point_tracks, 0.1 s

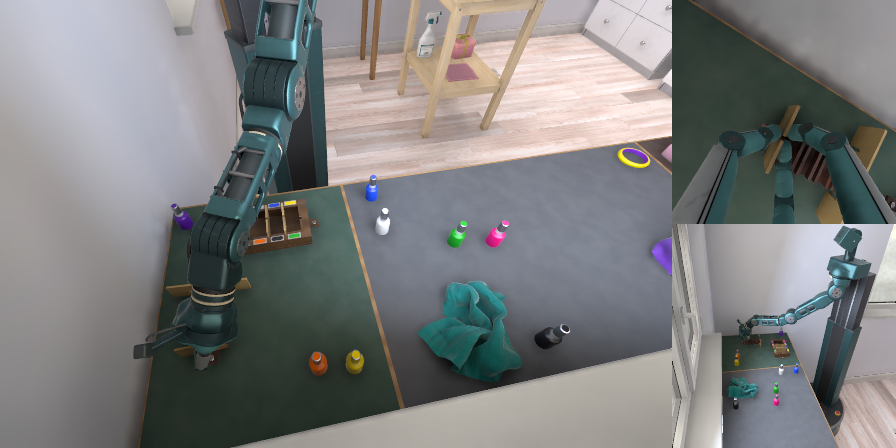R -244 216 564, -41 61 68, -19 -79 59, 10, tips 0 -13 153, 11 6 153, -12 7 153. Base. Camera 622, -1 -59 -80
0: (207.9, 316.2, 0.482)
1: (198.8, 351.4, 0.555)
2: (199.9, 334.8, 0.573)
3: (0.000, -0.013, 0.153)
4: (0.011, 0.006, 0.153)
5: (-0.012, 0.007, 0.153)
base: (0.000, 0.000, 0.000)

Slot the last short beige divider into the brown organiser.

0: (207.9, 316.2, 0.482)
1: (199.1, 348.7, 0.558)
2: (199.8, 337.4, 0.570)
3: (0.000, -0.010, 0.152)
4: (0.007, 0.004, 0.153)
5: (-0.006, 0.004, 0.153)
